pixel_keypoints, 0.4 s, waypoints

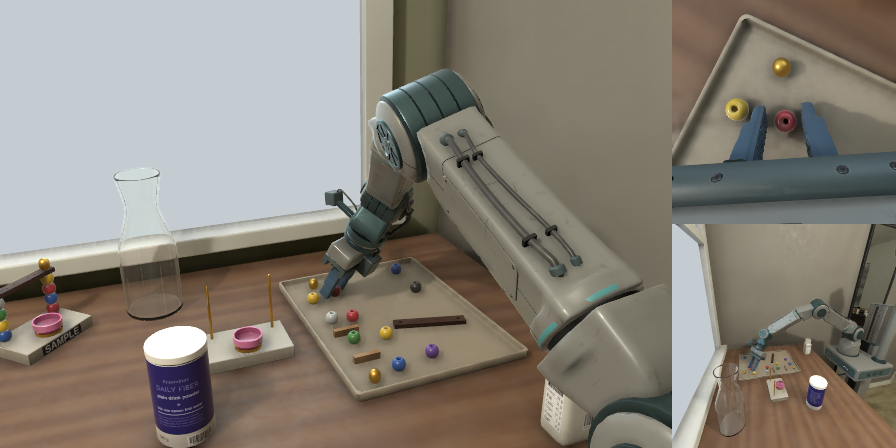R -4 113 1143, -38 70 60, 61 -30 74, 32. Base. Camera 541, -2 -93 -36

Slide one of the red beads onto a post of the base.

R525526499491598505504586495 B500500500
